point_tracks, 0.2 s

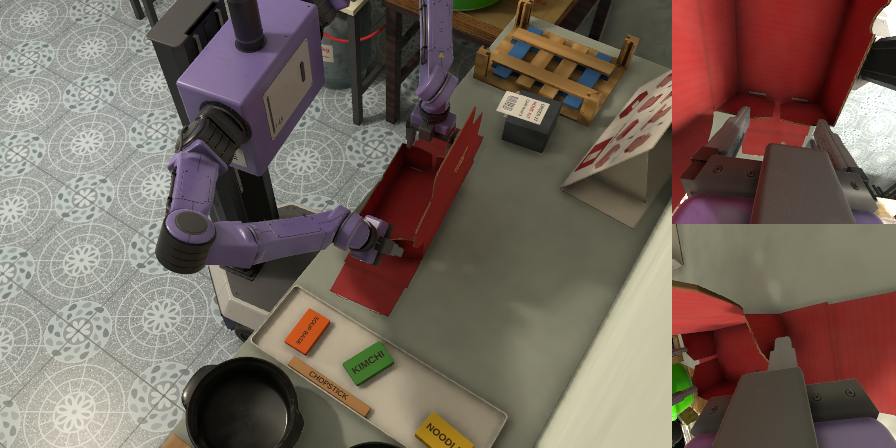R 134 59 1558, 58 25 78, -38 92 -1, 0. L 228 -182 1670, 5 55 83, -87 -39 31, 93. Base. Camera 1387, -6 -55 -83
0: (365.1, 237.0, 1.465)
1: (395.9, 245.2, 1.558)
2: (392.6, 253.4, 1.558)
10: (432.9, 113.7, 1.570)
11: (408.4, 139.5, 1.687)
12: (450.9, 156.1, 1.652)
base: (0.000, 0.000, 0.000)

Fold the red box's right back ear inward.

0: (376.2, 214.7, 1.493)
1: (402.0, 233.0, 1.586)
2: (398.5, 240.7, 1.582)
10: (433.2, 118.2, 1.584)
11: (408.8, 143.5, 1.701)
12: (451.5, 160.0, 1.666)
